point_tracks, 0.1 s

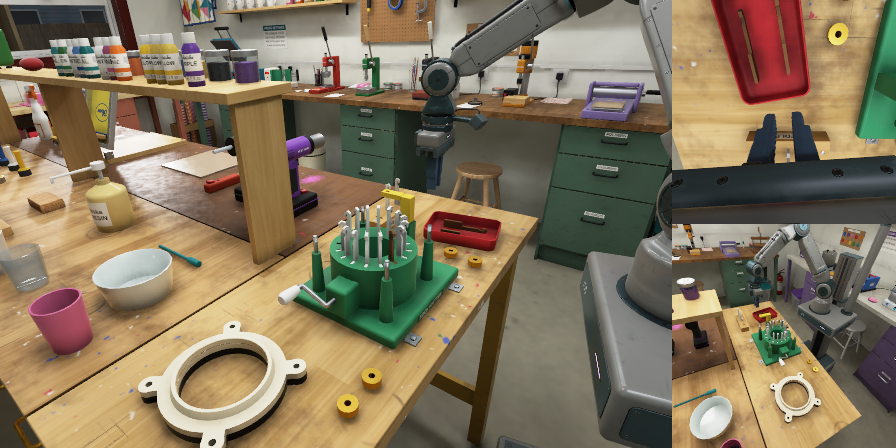R 221 -95 893, 4 90 44, -54 39 -75, 16. Camera 1312, -4 -89 -44
0: (436.3, 127.9, 0.840)
1: (435.4, 178.6, 0.906)
2: (429.8, 183.5, 0.880)

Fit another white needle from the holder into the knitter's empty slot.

0: (412.4, 113.5, 0.857)
1: (413.8, 164.2, 0.923)
2: (406.3, 168.8, 0.896)
